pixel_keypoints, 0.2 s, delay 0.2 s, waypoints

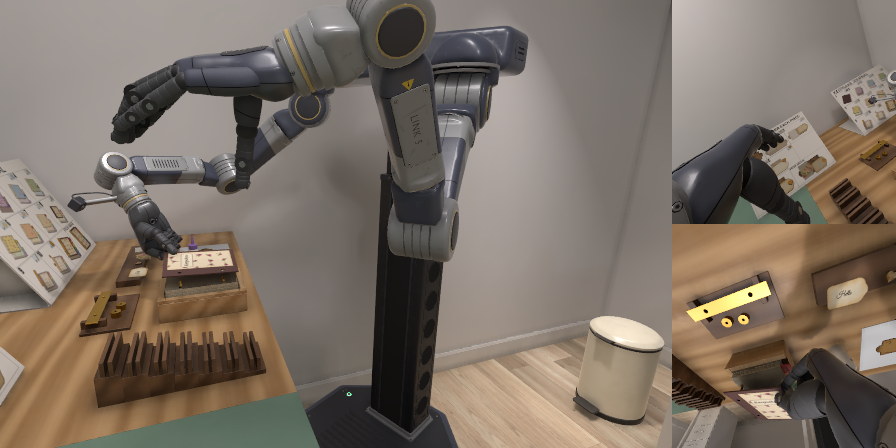R -346 60 799, 81 37 -44, -9 84 54, 0, tips 15 42 124, 17 53 125, 6 45 63, -10 43 56, -22 41 51. L -153 -74 398, -48 79 38, 87 40 27, 96, tips 15 12 123, 21 -106 124, 4 -106 125, -13 -107 122, -28 -104 102. Base. Camera 371, 2 -97 -25

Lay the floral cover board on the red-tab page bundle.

R305510501337535499338550503t506523489i504477489m500500500r500500500l500500500 L397230495407430498299357500 B500500500
